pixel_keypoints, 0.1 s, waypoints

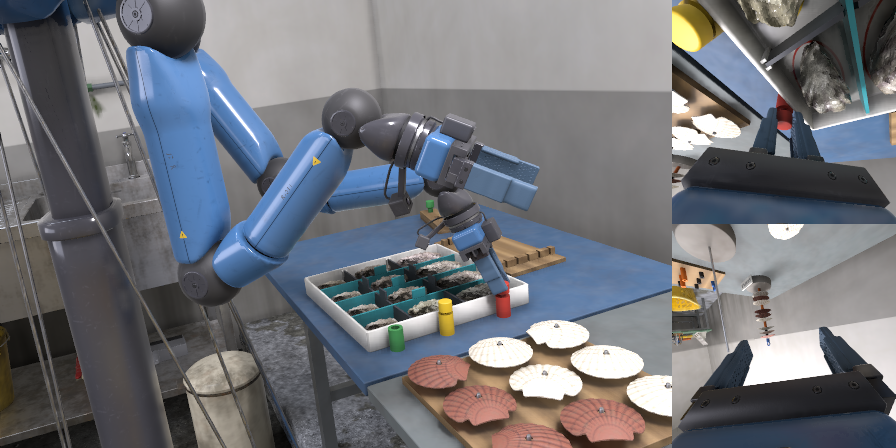R 221 -47 724, 90 38 -20, 32 -29 90, 94. L 298 108 1125, 49 87 8, 36 -29 88, 22. Base. Camera 501, -13 -96 -26

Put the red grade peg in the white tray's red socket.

R591384500684458500688424500 L631504500662580505659597496 B500500500
